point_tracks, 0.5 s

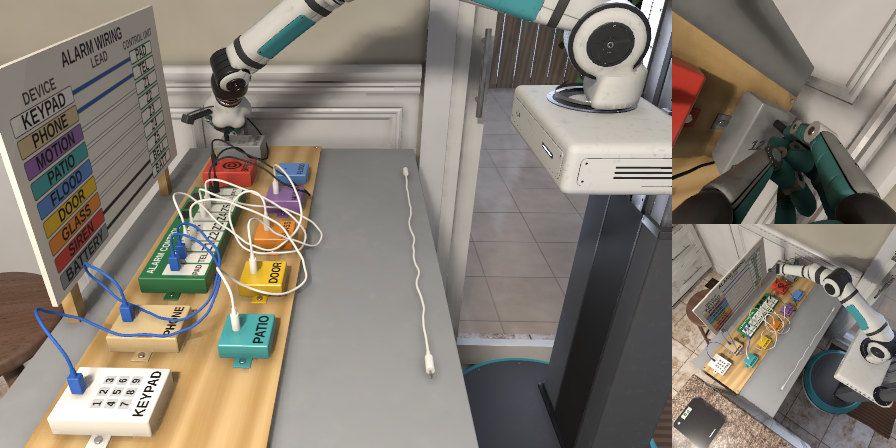R -268 -230 1330, -22 33 92, 39 -83 39, 18, tips 0 32 88, 9 0 145, -6 -9 126, -1 8 144, 18 4 103. Base. Camera 1377, -1 -87 -49
0: (227.3, 102.9, 1.220)
1: (221.9, 135.0, 1.323)
2: (229.1, 123.1, 1.338)
3: (0.000, 0.032, 0.088)
4: (0.009, 0.000, 0.145)
5: (-0.006, -0.009, 0.126)
6: (-0.001, 0.008, 0.144)
7: (0.018, 0.004, 0.103)
base: (0.000, 0.000, 0.000)

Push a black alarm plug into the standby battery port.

0: (226.4, 99.4, 1.221)
1: (221.1, 132.8, 1.322)
2: (228.9, 120.0, 1.339)
3: (0.000, 0.028, 0.100)
4: (-0.006, 0.003, 0.135)
5: (-0.012, -0.017, 0.112)
6: (0.005, -0.006, 0.134)
7: (0.020, 0.006, 0.093)
